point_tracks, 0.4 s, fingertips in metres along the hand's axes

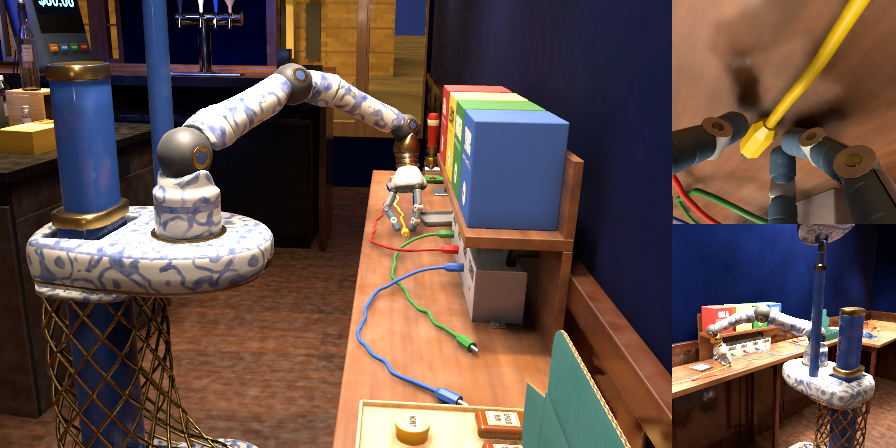R 190 3 1636, 4 99 -14, 100 -5 -7, 17, tips 0 -35 146, 7 3 148, -7 3 148. Base. Camera 503, 1 -96 -29
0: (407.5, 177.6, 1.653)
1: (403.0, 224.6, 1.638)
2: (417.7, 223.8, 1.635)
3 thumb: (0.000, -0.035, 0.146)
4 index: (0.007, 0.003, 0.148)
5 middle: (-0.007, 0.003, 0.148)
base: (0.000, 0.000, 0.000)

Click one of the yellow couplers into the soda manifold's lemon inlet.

0: (407.5, 180.9, 1.654)
1: (406.4, 227.7, 1.638)
2: (414.4, 227.3, 1.637)
3 thumb: (0.000, -0.027, 0.147)
4 index: (0.004, 0.002, 0.147)
5 middle: (-0.004, 0.002, 0.147)
